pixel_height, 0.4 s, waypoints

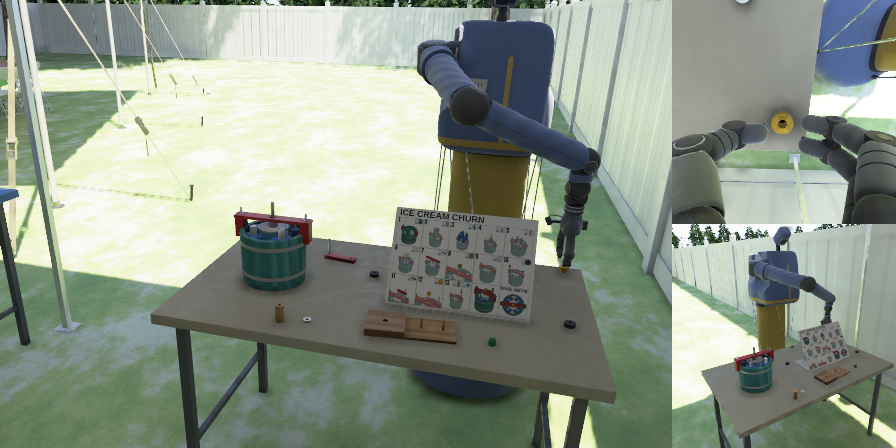R 797 781 1775, 0 100 3, 28 -3 96, 37, tips 0 -30 158, 15 29 160, -15 29 160. Base. Camera 822, 0 35 94, 100 -1 0

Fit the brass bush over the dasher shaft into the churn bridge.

R562269009500500500499t500500500i500500500m500500500 B500500500
